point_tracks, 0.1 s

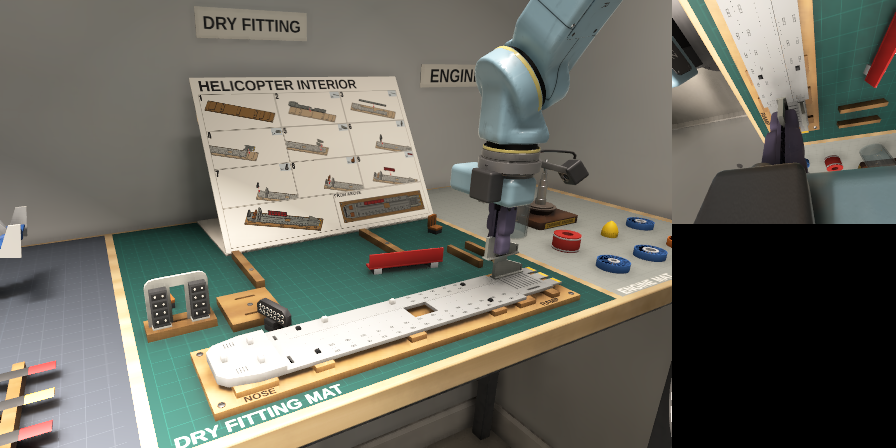R 202 23 578, -1 95 32, -45 -29 84, 2. Camera 287, 1 -95 -32
0: (510.4, 144.4, 0.540)
1: (504.4, 244.2, 0.569)
2: (491.4, 238.6, 0.587)

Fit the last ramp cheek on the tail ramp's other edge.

0: (542.1, 155.4, 0.541)
1: (534.0, 254.2, 0.571)
2: (520.9, 248.7, 0.588)
